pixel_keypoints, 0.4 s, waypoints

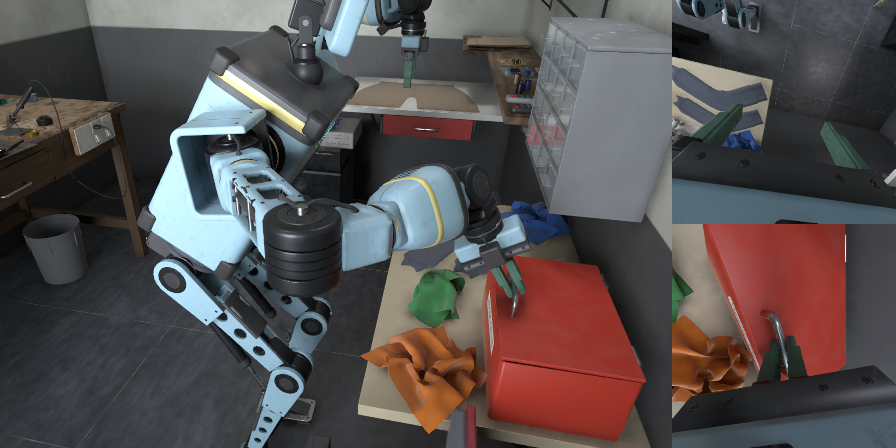R 308 109 848, 51 80 32, 83 -37 -42, 10. L 210 -416 1409, 0 87 49, 22 -47 85, 110. Base. Camera 672, 0 -87 -49

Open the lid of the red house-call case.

R660478471683568471697560474 L575216500 B500500500
